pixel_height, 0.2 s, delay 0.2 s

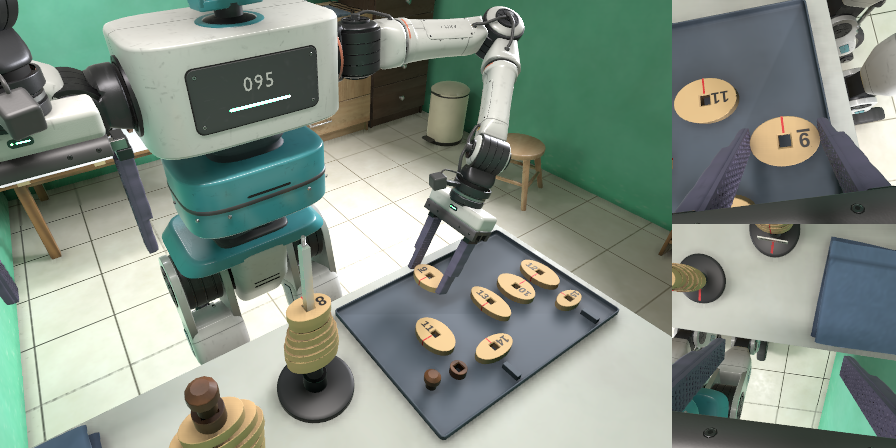R -278 315 356, 0 100 0, -84 0 -54, 128. L 171 619 645, -34 91 -21, -51 1 86, 73. Base. Camera 672, -1 60 80, 100 2 0

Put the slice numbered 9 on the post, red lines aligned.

R081262357 L430256135500531500490 B500500500
